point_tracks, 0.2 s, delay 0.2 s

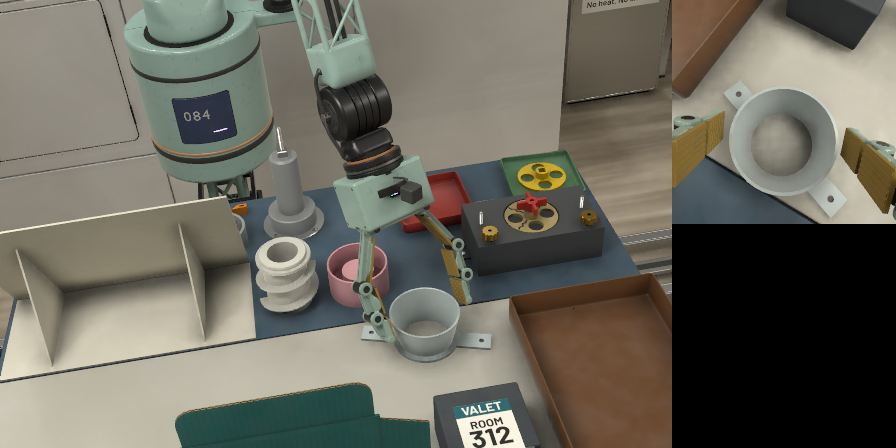R 138 138 1370, 33 92 22, -86 39 -33, 130. Camera 1037, -10 -77 -63
0: (399.4, 240.9, 1.343)
1: (462.6, 291.6, 1.394)
2: (382.9, 331.8, 1.345)

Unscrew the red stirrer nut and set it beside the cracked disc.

0: (398.4, 226.7, 1.326)
1: (462.3, 278.5, 1.377)
2: (381.7, 319.0, 1.327)
